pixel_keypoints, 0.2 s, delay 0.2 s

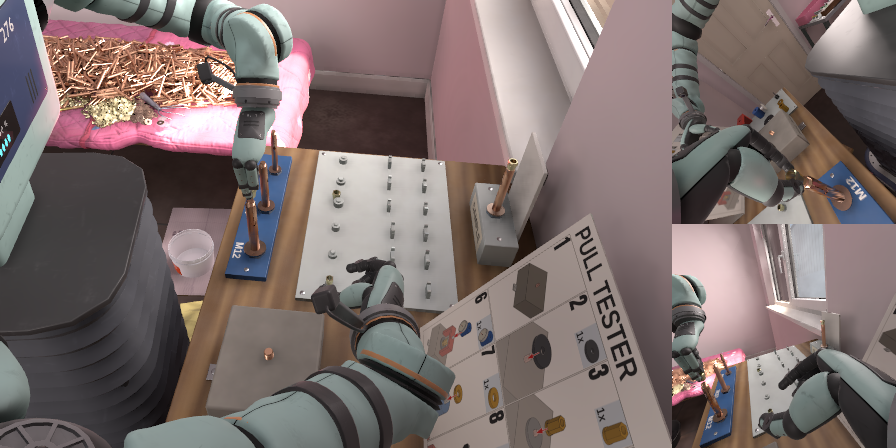R 6 65 618, -61 -4 79, 69 -51 52, 21, tips 13 16 104, 13 62 106, 5 37 62. L -124 -52 762, -5 69 72, 0 -72 69, 5, tips 13 -26 105, 13 -49 106, 5 -37 54. Base. Camera 668, 4 -69 -72

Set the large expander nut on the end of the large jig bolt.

R579603502492594504515568500t500501500i500500500m500500500 L407343502413440500412454504t501488496i502512496m500500500 B500500500
